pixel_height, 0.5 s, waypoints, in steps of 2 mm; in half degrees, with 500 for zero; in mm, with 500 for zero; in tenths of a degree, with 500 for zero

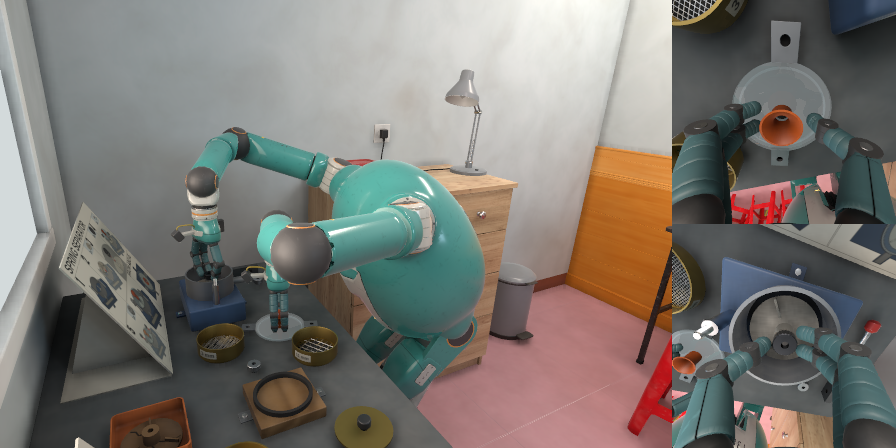R -308 466 955, 0 100 0, -71 0 70, 27, tips 0 -23 145, 12 21 146, -12 21 147. L -122 542 873, 1 100 0, -12 0 99, 50, tips 0 34 145, 12 -33 146, -12 -33 147. Base. Camera 1348, 1 33 95, 100 -2 0

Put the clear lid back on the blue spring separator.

R209271442500373500504t500499500i500502500m500503500 L279317403500500500501t500500500i500500500m500500500 B500500500
